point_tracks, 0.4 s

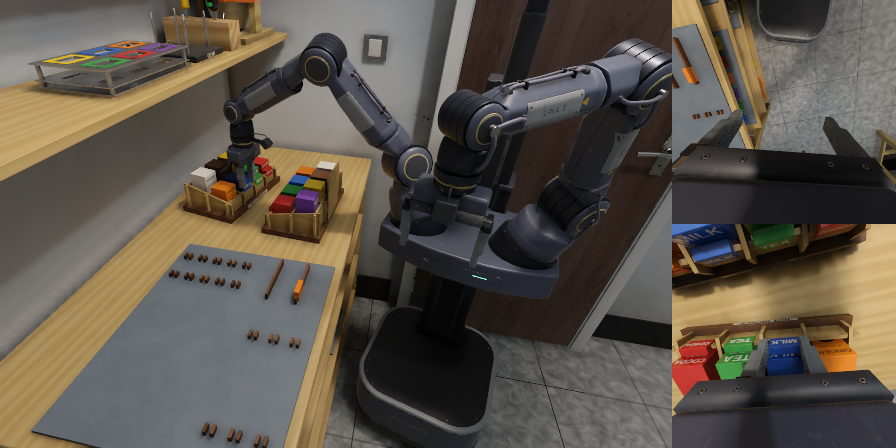R -280 -136 1173, -4 82 57, -36 52 -78, 41. L 175 40 638, -4 82 57, 90 28 -34, 110. Base. Camera 655, 5 -82 -57
0: (242.3, 143.9, 1.105)
1: (251.2, 175.8, 1.197)
2: (240.5, 184.1, 1.149)
10: (452.8, 185.0, 0.570)
11: (476.1, 258.6, 0.616)
12: (400.9, 235.5, 0.661)
base: (0.000, 0.000, 0.000)

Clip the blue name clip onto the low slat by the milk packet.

0: (242.8, 147.0, 1.110)
1: (251.2, 178.9, 1.200)
2: (241.6, 186.5, 1.157)
10: (452.8, 185.0, 0.570)
11: (476.1, 258.6, 0.616)
12: (400.9, 235.4, 0.661)
